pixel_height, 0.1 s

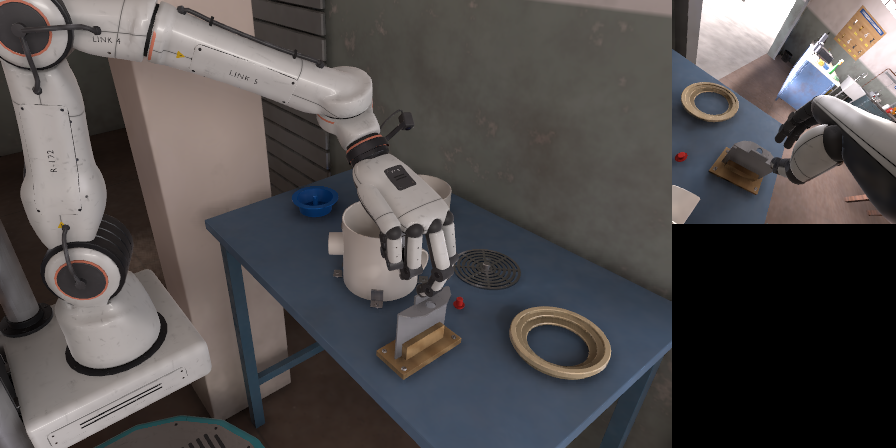R 115 483 624, 6 99 -8, 58 -10 -81, 28, tips 21 42 177, 34 91 178, 9 91 178, -14 57 94, -30 55 84. Base. Camera 664, -1 53 85, 100 2 0

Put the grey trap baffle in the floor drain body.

R419274178t500500500i500500500m500500500r500500500l500500500 B500500500
